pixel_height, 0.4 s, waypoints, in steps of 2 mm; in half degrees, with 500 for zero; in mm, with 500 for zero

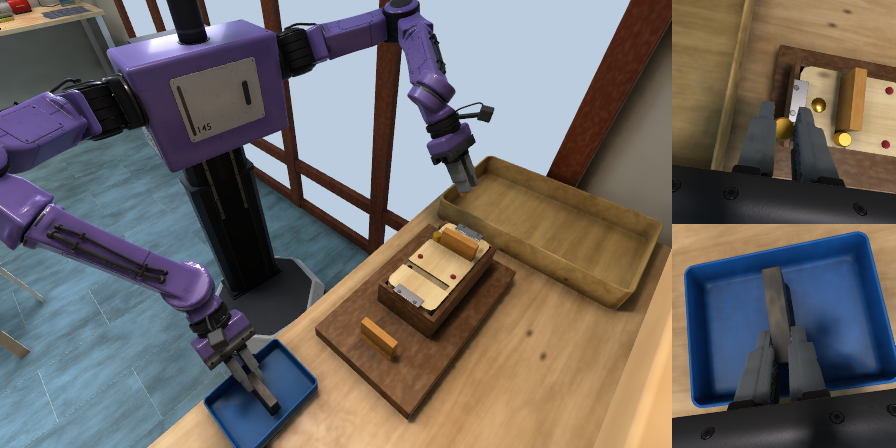R -178 645 257, 43 80 -42, -70 0 -71, 14. L 271 474 600, 42 81 -41, -70 0 -71, 19. Camera 1505, -2 70 72, 100 3 0

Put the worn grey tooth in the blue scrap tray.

R252378428500500500486 L466183516500500500481
